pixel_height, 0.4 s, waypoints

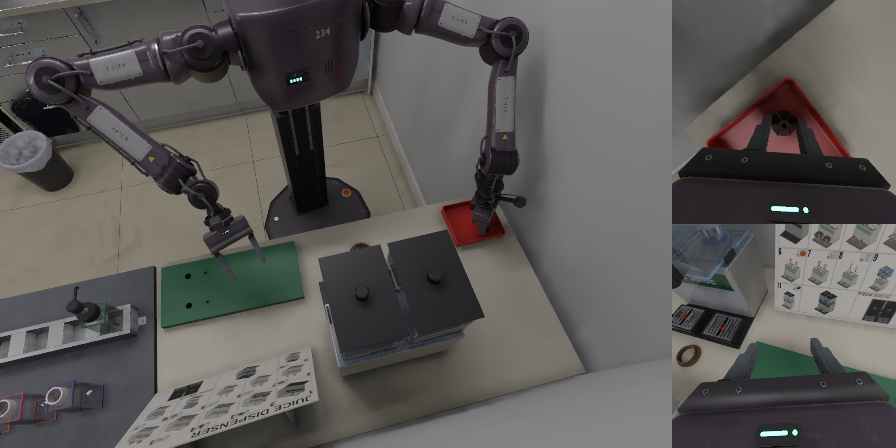R -246 880 348, 42 66 -63, -83 0 -55, 74. L 446 1047 545, 24 96 -15, -50 -1 -86, 36. Base. Camera 1068, -2 88 47, 100 2 0

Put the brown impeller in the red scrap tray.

R246265188500501500500 L484224021500500500516 B500501500
